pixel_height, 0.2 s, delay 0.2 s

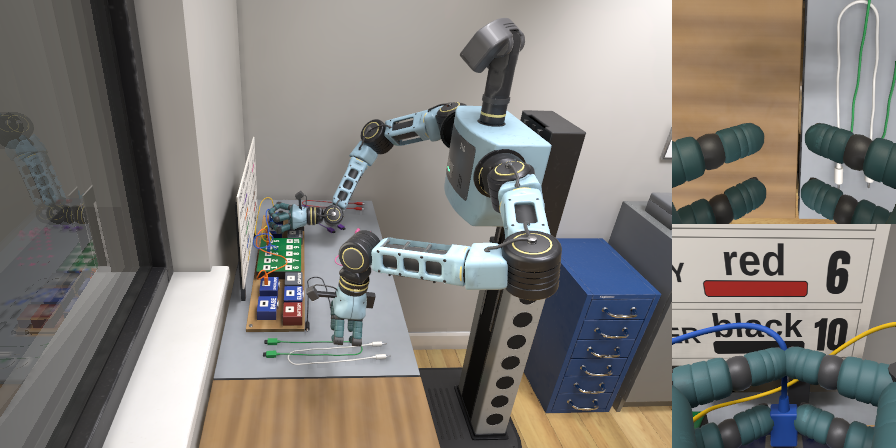R -201 768 1428, -100 4 -4, -4 -2 100, 0, tips 19 -4 109, 19 5 109, -19 12 108, -19 -13 108. L 40 717 798, -12 99 -1, -6 0 100, 20, tips 19 18 109, 19 -18 109, -19 -18 109, -19 18 109. Base. Camera 854, 2 48 88, 100 -4 0

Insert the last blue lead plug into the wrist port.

R266218081500500500500t500513488i500481481m500482484r500518485 L341338137500500500501t500500500i500500500m500500500r500500500 B500500500
